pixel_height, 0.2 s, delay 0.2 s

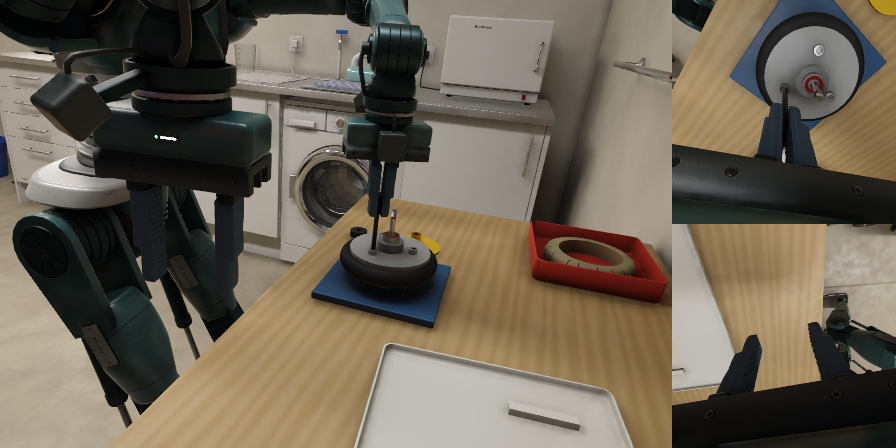R -101 178 322, -2 100 0, -98 -1 19, 49. L 75 230 625, -1 100 0, 99 1 11, 5. Base. Camera 371, 2 38 92, 100 -6 0

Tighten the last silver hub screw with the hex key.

R189268193 L375206141498604500495 B500500500
